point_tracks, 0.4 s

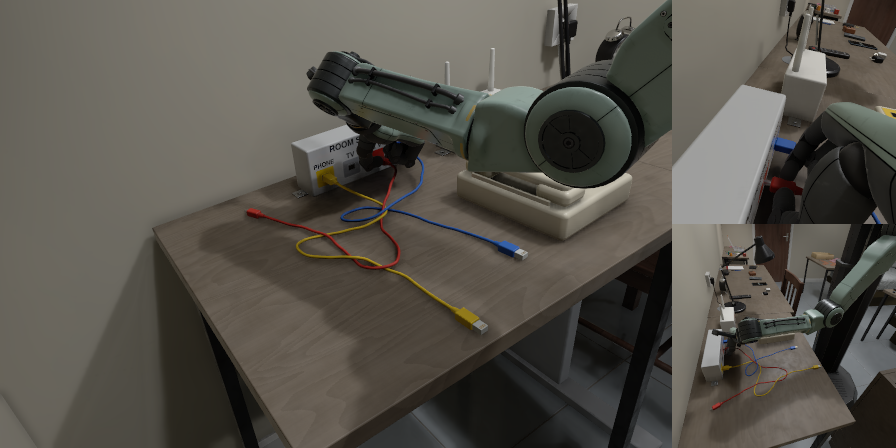R 90 -110 922, -7 60 80, 90 -32 31, 1, tips 21 41 128, 24 68 131, 8 54 75, -13 52 67. Base. Camera 1172, -11 -85 -51
0: (394.0, 113.5, 0.826)
1: (378.7, 165.1, 0.919)
2: (388.3, 162.0, 0.925)
3: (0.021, 0.041, 0.128)
4: (0.024, 0.068, 0.131)
5: (0.008, 0.054, 0.075)
6: (-0.013, 0.052, 0.067)
base: (0.000, 0.000, 0.000)

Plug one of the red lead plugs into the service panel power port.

0: (392.8, 113.1, 0.829)
1: (377.8, 164.7, 0.921)
2: (387.1, 161.6, 0.928)
3: (0.024, 0.058, 0.120)
4: (0.028, 0.051, 0.121)
